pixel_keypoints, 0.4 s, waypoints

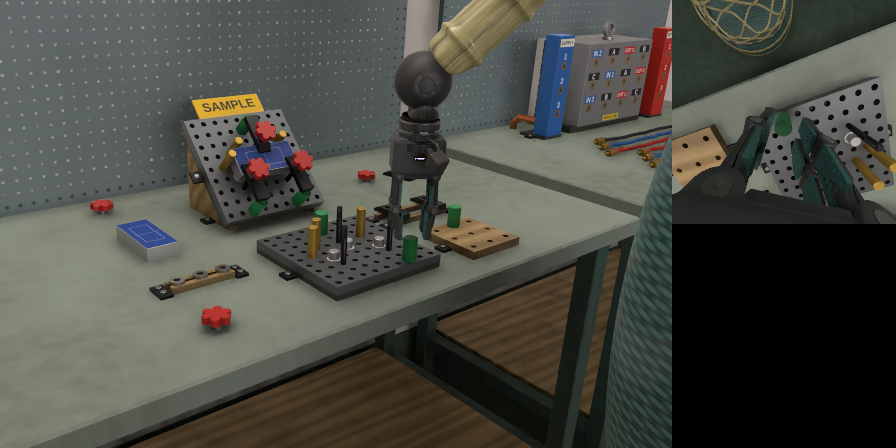R 123 -1 1128, -3 93 37, -100 -2 -4, 33. Base. Camera 489, 3 -93 -36

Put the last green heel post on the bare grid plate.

R590326502600436502568435502
